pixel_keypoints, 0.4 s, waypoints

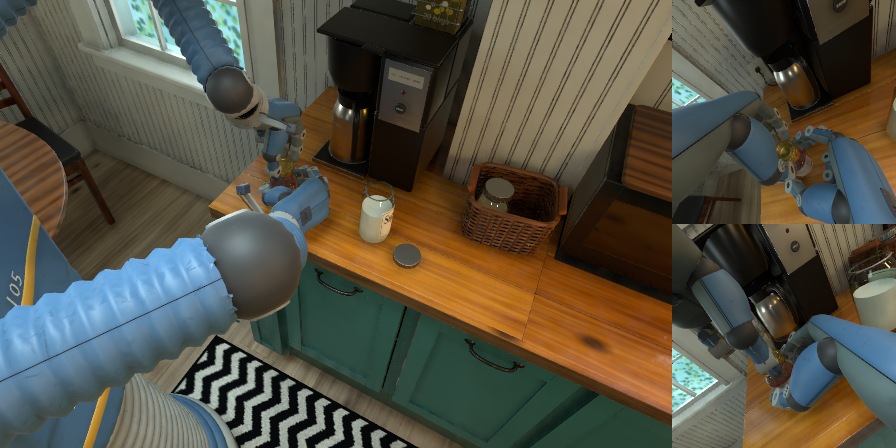R -128 -104 1140, -41 -32 85, 89 -32 31, 62, tips 27 29 198, 42 115 200, 11 117 199, -19 69 90. L -130 -151 1094, -4 65 76, -31 71 -63, 52, tips 27 -34 198, 42 -112 199, 11 -112 200, -18 -68 94. Camera 1768, 3 -65 -76

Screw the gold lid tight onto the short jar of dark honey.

R465456500437444502461432498t502531494i499485497m500485496r500500500 L442347500435411513457403487t500495499i500501500m500501500r500500500
